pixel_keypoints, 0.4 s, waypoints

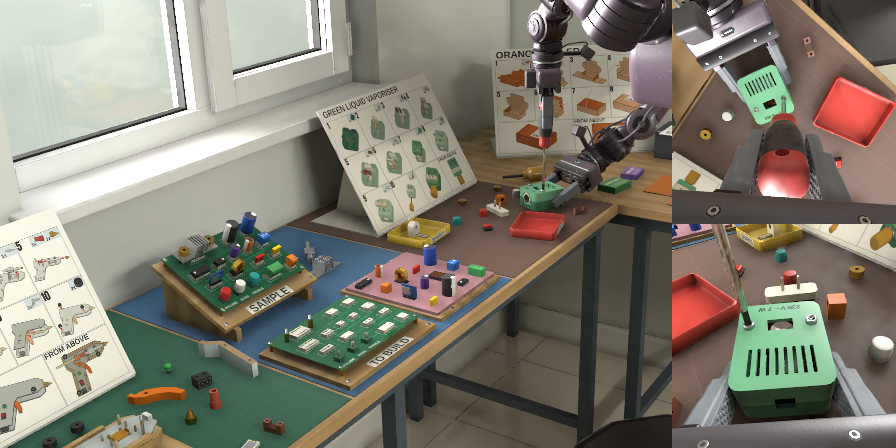R 484 -62 2099, -79 59 -17, -40 -30 87, 66. L 460 -226 2000, 7 93 36, -9 36 -93, 33. Base. Camera 1478, -6 -93 -36

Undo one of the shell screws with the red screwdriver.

R746413500718467502698453498 L708263499704348503711340495 B500500500
